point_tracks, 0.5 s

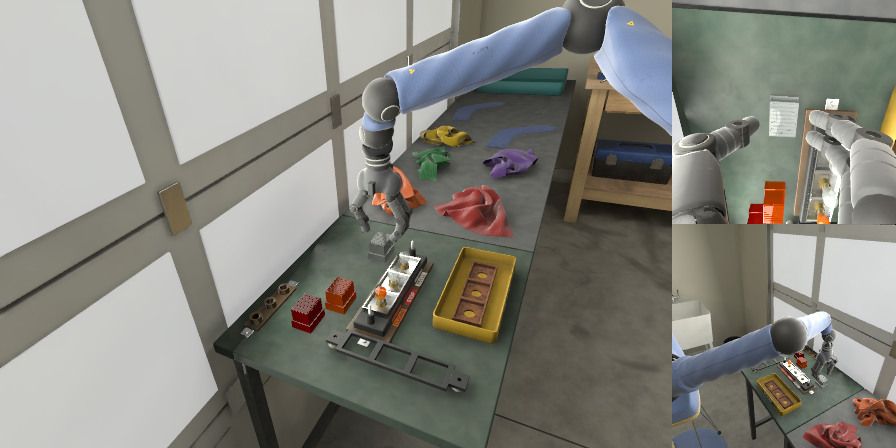R 118 12 1100, 9 86 51, 87 18 -46, 64, tips 0 -44 177, 15 42 178, -15 42 178. Base. Camera 1465, -9 -86 -51
0: (378.1, 186.6, 1.039)
1: (365.4, 224.9, 1.120)
2: (394.9, 230.8, 1.081)
3: (0.000, -0.044, 0.177)
4: (0.015, 0.042, 0.178)
5: (-0.015, 0.042, 0.178)
base: (0.000, 0.000, 0.000)

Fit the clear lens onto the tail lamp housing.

0: (378.6, 199.2, 1.058)
1: (369.1, 236.6, 1.135)
2: (392.0, 241.5, 1.104)
3: (0.000, -0.035, 0.177)
4: (0.015, 0.033, 0.178)
5: (-0.015, 0.032, 0.178)
